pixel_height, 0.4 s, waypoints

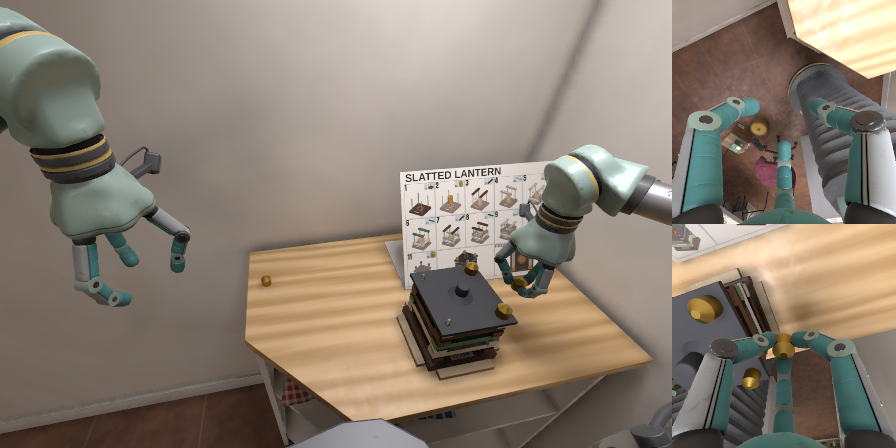R 366 450 391, 0 100 0, 81 0 -59, 19, tips 0 -18 146, 15 8 146, -15 9 146. L -257 289 271, 0 100 0, 93 0 36, 63, tips 0 40 147, 35 -20 147, -35 -20 147. Base. Camera 605, 0 61 79, 100 0 0

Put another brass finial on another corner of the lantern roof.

R490267185500424500485t500507497i493494496m508496496 L142270316500500500501t500501500i500500500m500500500 B500500500
